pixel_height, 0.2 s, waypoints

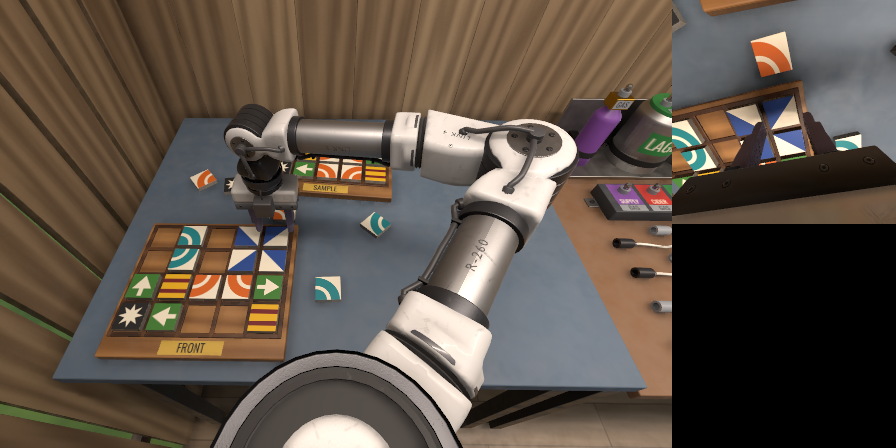R -124 523 407, 0 100 1, 100 0 -2, 52. Base. Head 0 52. Camera 595, 0 79 62, 100 0 0

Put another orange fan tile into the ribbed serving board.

R279210061500500500500 B500500500
